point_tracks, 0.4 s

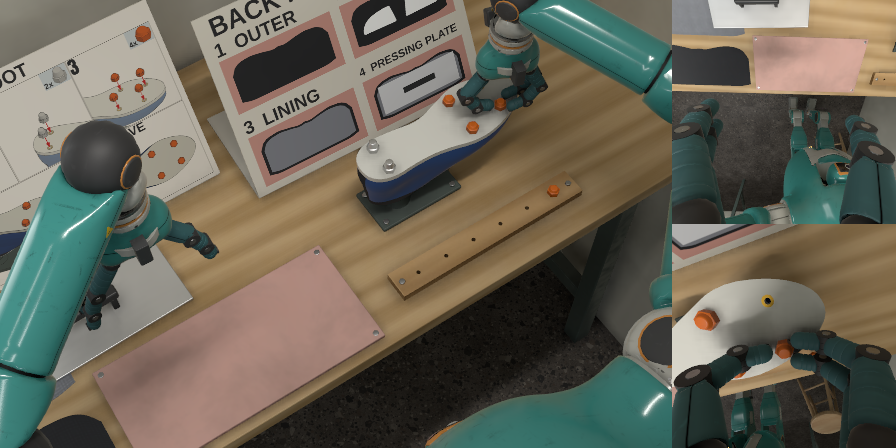R 240 -174 1559, 3 51 86, 95 -27 13, 16, tips 0 -19 129, 12 14 131, -12 13 131. L -207 62 1177, 4 52 85, 86 -46 24, 126, tips 0 75 145, 12 -74 147, -12 -74 147. Base. Camera 1386, -4 -52 -85
0: (507.3, 51.2, 1.456)
1: (487.2, 107.7, 1.557)
2: (510.0, 101.4, 1.562)
3: (0.000, -0.019, 0.129)
4: (0.012, 0.014, 0.131)
5: (-0.012, 0.013, 0.131)
10: (125.6, 222.8, 1.074)
11: (206.1, 248.3, 1.194)
12: (87.8, 310.4, 1.159)
13: (0.000, 0.075, 0.145)
14: (0.012, -0.074, 0.147)
15: (-0.012, -0.074, 0.147)
base: (0.000, 0.000, 0.000)

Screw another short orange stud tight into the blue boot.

0: (507.6, 51.1, 1.457)
1: (495.2, 115.6, 1.549)
2: (502.2, 94.2, 1.569)
3: (0.000, -0.020, 0.129)
4: (0.012, 0.019, 0.131)
5: (-0.012, 0.019, 0.131)
10: (125.7, 222.5, 1.074)
11: (206.2, 248.0, 1.195)
12: (87.9, 310.2, 1.159)
